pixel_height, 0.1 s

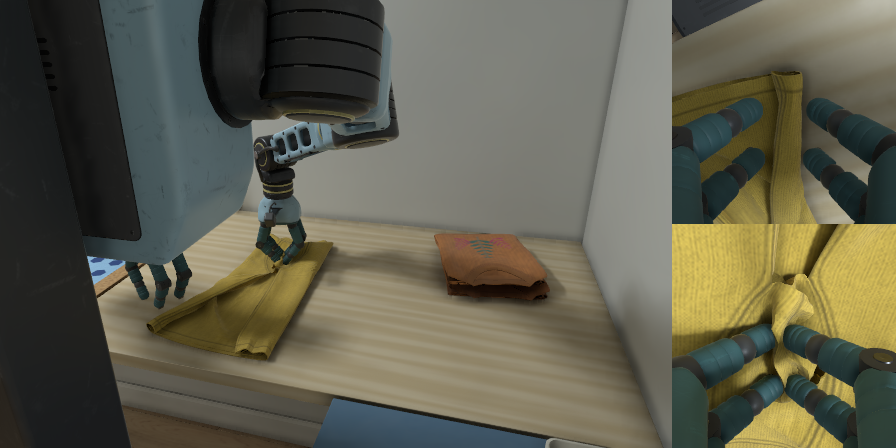R -120 443 915, 0 100 0, -100 0 10, 0, tips 19 -10 128, 19 6 127, -19 7 128, -19 -8 128. L -292 396 694, 0 100 1, -78 -1 63, 26, tips 19 21 131, 19 -21 131, -19 -21 131, -19 21 131. Base. Camera 465, -1 38 93, 100 2 0

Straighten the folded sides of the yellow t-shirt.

R281252030500500500499t500524486i500468476m500466474r500534474 L160290070t500500500i500500500m500500500r500500500 B500500500
